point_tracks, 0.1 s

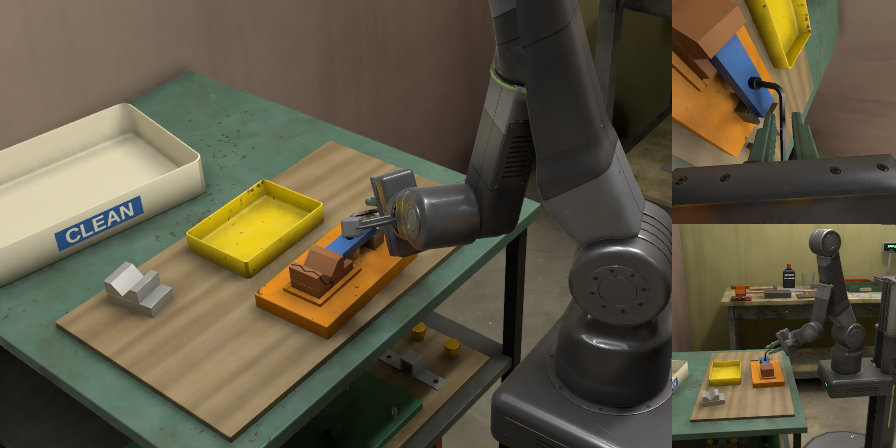R 58 -20 1443, -30 -5 95, -25 -96 -13, 16. Base. Camera 939, -7 -81 -58
0: (406.5, 212.5, 1.329)
1: (378.8, 221.3, 1.445)
2: (372.5, 196.8, 1.441)
base: (0.000, 0.000, 0.000)

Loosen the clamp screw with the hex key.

0: (407.3, 212.1, 1.327)
1: (379.5, 220.9, 1.444)
2: (373.2, 196.4, 1.439)
